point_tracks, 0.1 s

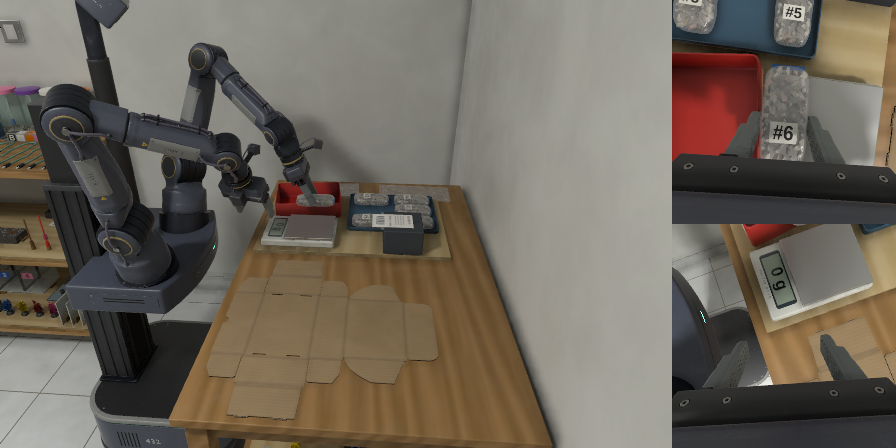R -212 -36 1268, 16 56 81, 94 16 -29, 80. L -71 -83 1469, 41 81 43, -3 48 -88, 51. Base. Camera 741, 0 -88 -48
0: (239.8, 180.4, 1.170)
1: (237.5, 206.3, 1.283)
2: (271.5, 212.1, 1.254)
10: (294.1, 161.8, 1.418)
11: (310.7, 200.9, 1.438)
12: (312.5, 190.8, 1.501)
base: (0.000, 0.000, 0.000)

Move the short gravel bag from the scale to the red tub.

0: (239.8, 180.3, 1.171)
1: (237.5, 206.3, 1.283)
2: (271.5, 212.0, 1.254)
10: (297.2, 155.2, 1.465)
11: (313.7, 192.6, 1.488)
12: (314.5, 183.6, 1.548)
